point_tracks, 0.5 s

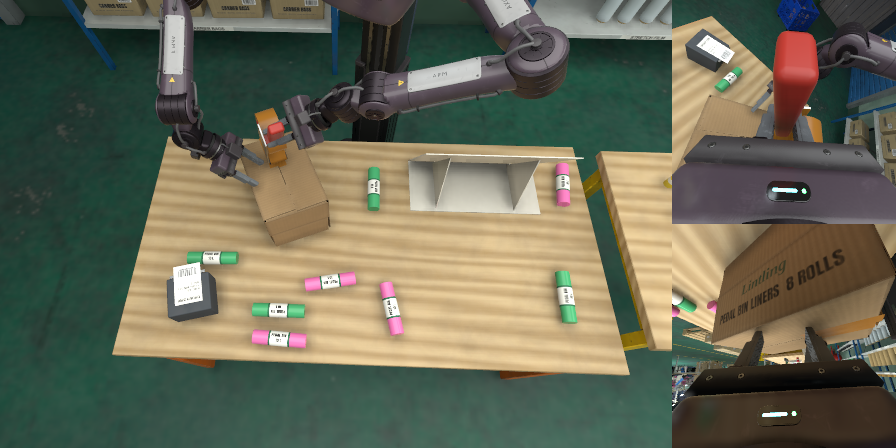R -225 -146 1101, 68 38 62, 14 -90 41, 60. L -154 -206 932, -84 24 49, -33 -94 -11, 22. Base. Camera 1153, -1 -41 -91
0: (218.0, 149.6, 1.026)
1: (251.8, 183.3, 1.085)
2: (258.1, 159.1, 1.117)
10: (311.2, 117.6, 0.874)
11: (267.3, 127.9, 0.930)
12: (273.4, 144.8, 0.935)
base: (0.000, 0.000, 0.000)

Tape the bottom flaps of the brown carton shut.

0: (220.3, 152.1, 1.037)
1: (253.4, 185.3, 1.097)
2: (259.4, 161.3, 1.129)
10: (322.9, 148.6, 0.861)
11: (278.2, 158.4, 0.917)
12: (281.1, 166.5, 0.921)
